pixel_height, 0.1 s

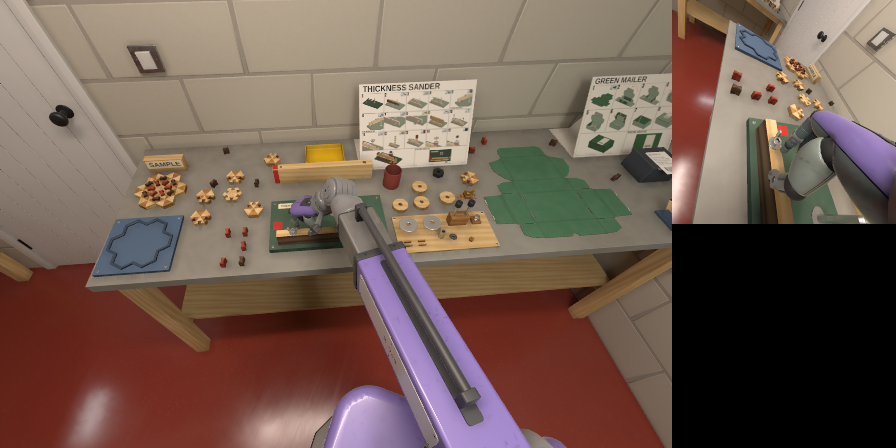R -93 737 541, 0 100 -1, -86 1 51, 11, tips 15 27 122, 15 69 123, 7 36 87, -9 31 78, -18 32 70. Base. Camera 829, 0 80 60, 100 0 0

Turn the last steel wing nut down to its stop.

R303227102501474500497t500500500i501495499m500500500r500499499l500500500 B500500500
